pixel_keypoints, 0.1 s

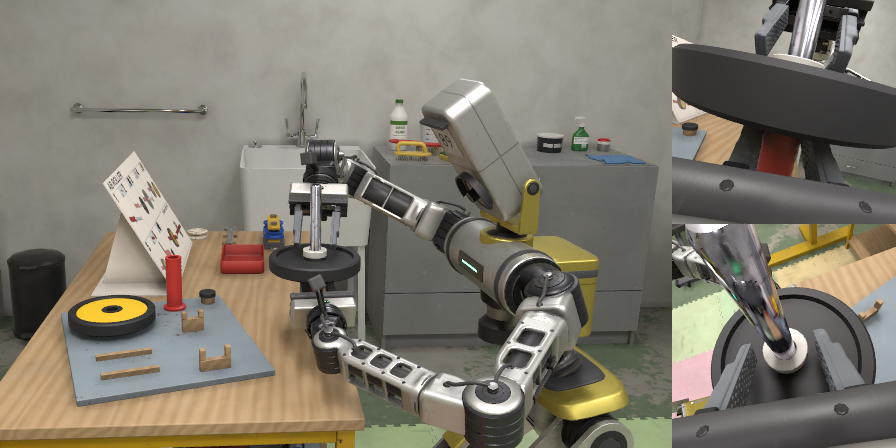R -38 32 1413, -6 82 -57, -100 -4 5, 56. L -39 103 1421, -16 -50 85, 99 -2 17, 33. Base. Camera 618, 2 -97 -26

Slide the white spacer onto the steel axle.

R484430511500507512459504511 L488637500484580498472580502 B500500500
